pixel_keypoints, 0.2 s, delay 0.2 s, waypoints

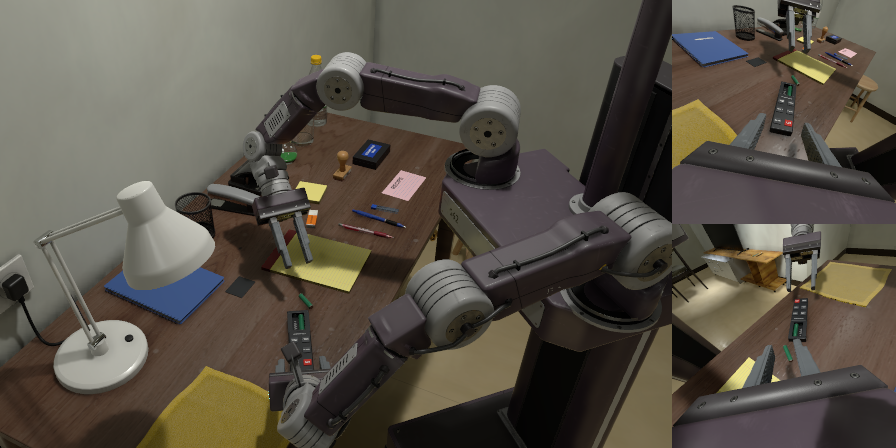R -79 73 1268, 31 92 -23, -92 23 -31, 34. L -60 254 1094, -9 -8 99, 99 -6 8, 62. Camera 918, 1 -79 -61

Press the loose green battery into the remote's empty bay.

R436503503471572513450586507 L468746500488708500443714500
